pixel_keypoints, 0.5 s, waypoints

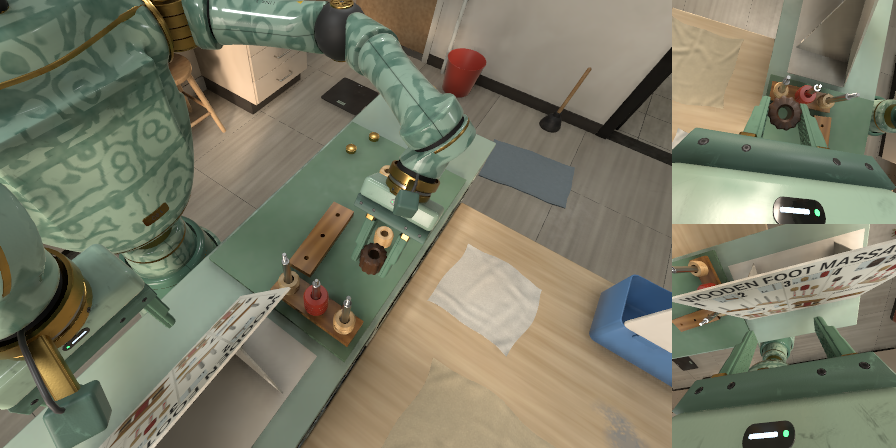R -206 126 339, -4 55 84, -58 67 -47, 80. L 55 55 530, -35 83 44, -82 -49 27, 38. Base. Camera 1552, 4 -55 -84

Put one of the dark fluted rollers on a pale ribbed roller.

R209629501331630500243760501 L552483458513580451524590470 B500500500
